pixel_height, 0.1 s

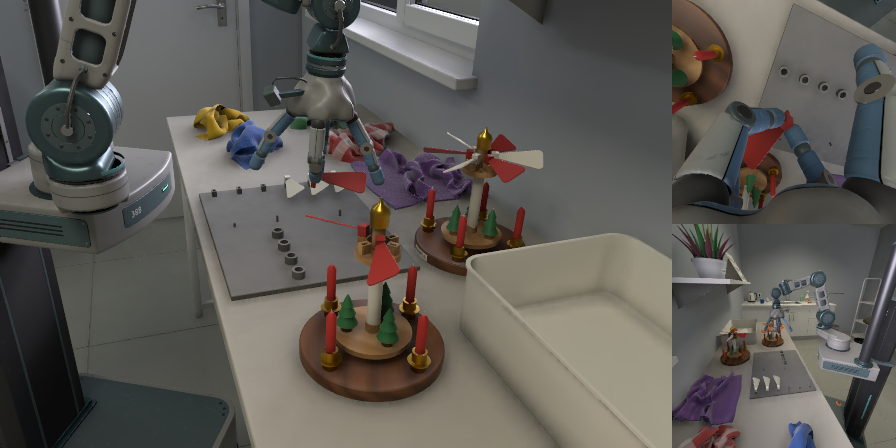R -22 354 888, -7 100 2, 8 -2 100, 7, tips 0 -12 157, 100 0 155, 0 14 157, -100 0 155. Base. Camera 563, 1 45 89, 100 -3 0

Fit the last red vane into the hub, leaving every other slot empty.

R339171227499479501493t500508496i498500501m500489493r500500499 B500500500
